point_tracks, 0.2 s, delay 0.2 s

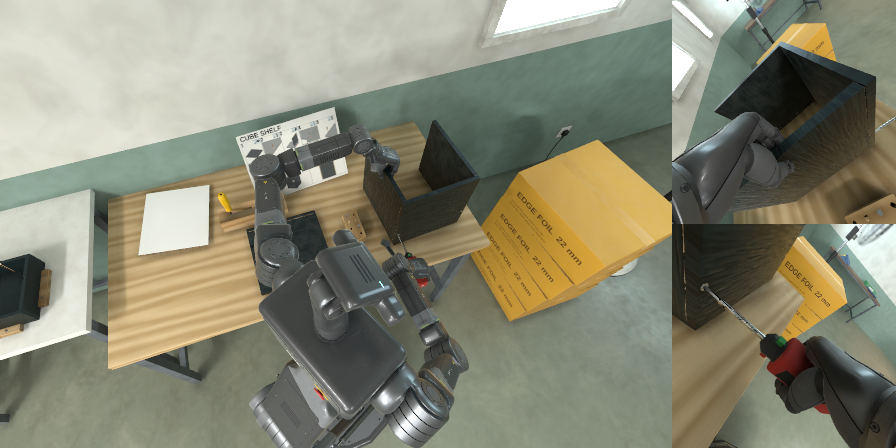R 286 188 1320, 3 52 85, 91 -36 19, 0, tips 18 40 119, 19 53 123, 5 44 119, -12 46 119, -29 60 109. L 182 -175 1274, 1 51 86, -97 23 -12, 8, tips 13 -31 124, 20 -55 125, 2 -54 125, -12 -52 121, -29 -51 109. Base. Camera 2033, -2 -51 -86
0: (417.0, 259.5, 1.217)
1: (409.2, 274.5, 1.318)
2: (413.9, 272.4, 1.321)
3: (0.018, 0.040, 0.119)
4: (0.019, 0.053, 0.123)
5: (0.005, 0.044, 0.119)
6: (-0.012, 0.046, 0.119)
7: (-0.029, 0.060, 0.109)
10: (389.5, 151.6, 1.171)
11: (381.8, 175.2, 1.272)
12: (389.3, 173.6, 1.276)
13: (0.013, -0.031, 0.124)
14: (0.020, -0.055, 0.125)
15: (0.002, -0.054, 0.125)
16: (-0.012, -0.052, 0.121)
17: (-0.029, -0.051, 0.109)
base: (0.000, 0.000, 0.000)

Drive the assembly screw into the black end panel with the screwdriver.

0: (418.6, 263.4, 1.209)
1: (410.8, 278.4, 1.309)
2: (415.5, 276.3, 1.312)
3: (0.019, 0.066, 0.105)
4: (0.020, 0.032, 0.113)
5: (0.005, 0.043, 0.119)
6: (-0.012, 0.045, 0.119)
7: (-0.028, 0.058, 0.108)
10: (390.1, 152.0, 1.169)
11: (383.4, 175.5, 1.271)
12: (388.6, 174.3, 1.273)
13: (0.020, -0.078, 0.097)
14: (0.019, -0.028, 0.111)
15: (0.005, -0.042, 0.119)
16: (-0.011, -0.047, 0.119)
base: (0.000, 0.000, 0.001)
